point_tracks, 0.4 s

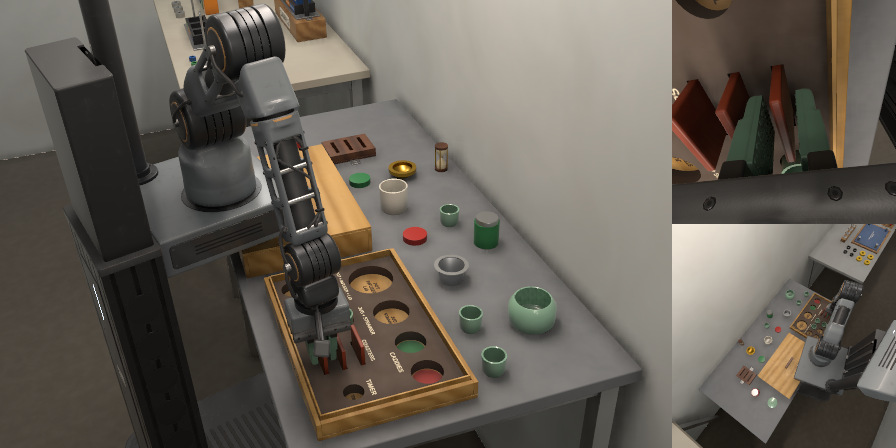R -25 211 1268, 7 83 55, -96 21 -20, 20. Base. Camera 1725, -7 -83 -55
0: (314.4, 292.6, 1.202)
1: (331.9, 345.9, 1.272)
2: (308.6, 351.7, 1.264)
base: (0.000, 0.000, 0.000)

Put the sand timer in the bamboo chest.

0: (313.2, 278.9, 1.190)
1: (330.9, 333.4, 1.260)
2: (307.4, 339.2, 1.252)
